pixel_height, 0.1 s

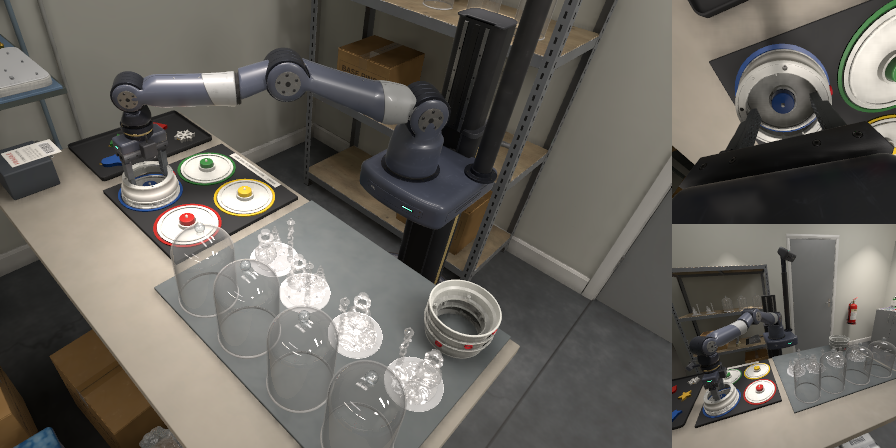R -407 701 949, 0 100 1, 70 0 72, 73. Base. Camera 763, 5 65 76, 100 -8 0

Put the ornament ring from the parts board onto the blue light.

R148175062500500500508 B500500500
